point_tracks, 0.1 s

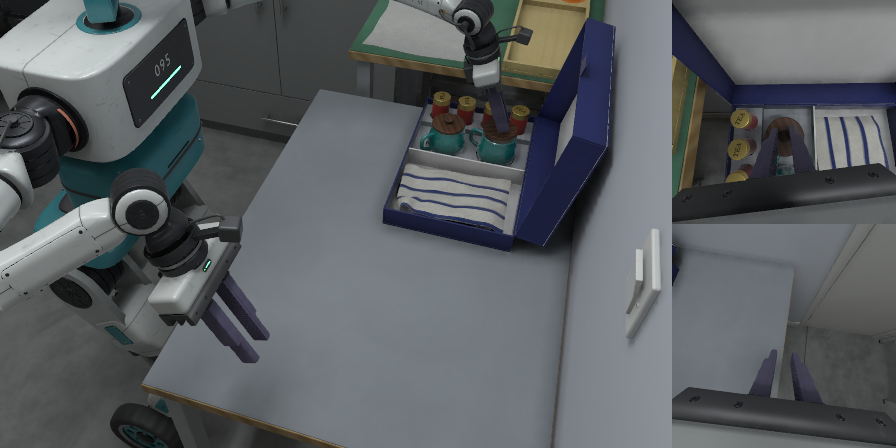R -112 160 854, 41 72 56, -31 69 -65, 26. L 357 -218 1363, 38 69 62, -18 71 -68, 20. Base. Camera 945, -1 -69 -72
0: (204.7, 282.9, 0.786)
1: (258.5, 328.7, 0.869)
2: (244.9, 356.4, 0.839)
10: (489.0, 74.6, 1.288)
11: (501.6, 127.0, 1.349)
12: (501.6, 115.7, 1.376)
base: (0.000, 0.000, 0.000)

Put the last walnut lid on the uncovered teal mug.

0: (204.6, 283.0, 0.786)
1: (258.4, 328.8, 0.868)
2: (244.8, 356.5, 0.839)
10: (489.5, 76.9, 1.292)
11: (502.3, 126.1, 1.359)
12: (502.2, 120.5, 1.373)
